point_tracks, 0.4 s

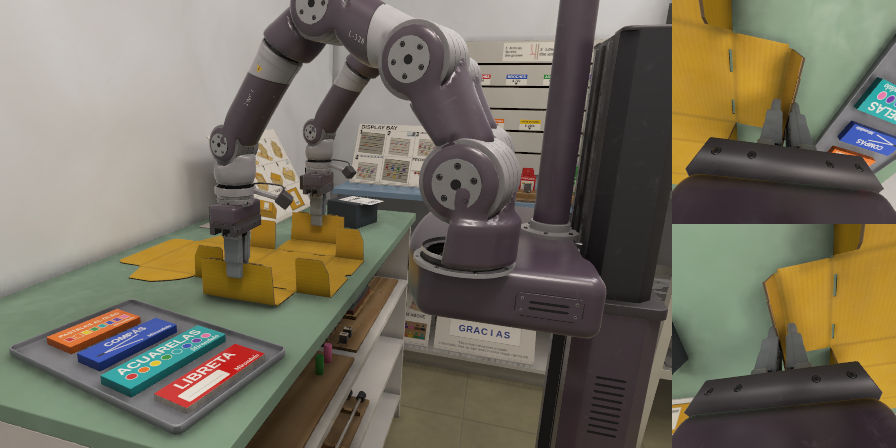R -46 -10 1240, -2 97 24, -32 22 -92, 13. L -177 81 868, -2 97 25, -32 23 -92, 12. Base. Camera 1161, 2 -97 -24
0: (317.8, 172.6, 1.210)
1: (319.4, 217.6, 1.255)
2: (314.8, 220.4, 1.225)
10: (234.9, 202.5, 0.838)
11: (232.4, 270.6, 0.853)
12: (241.4, 265.1, 0.882)
base: (0.000, 0.000, 0.000)

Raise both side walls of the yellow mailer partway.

0: (317.9, 172.6, 1.211)
1: (318.6, 218.1, 1.249)
2: (315.8, 219.8, 1.231)
10: (235.1, 203.0, 0.838)
11: (234.3, 269.9, 0.859)
12: (240.0, 266.4, 0.877)
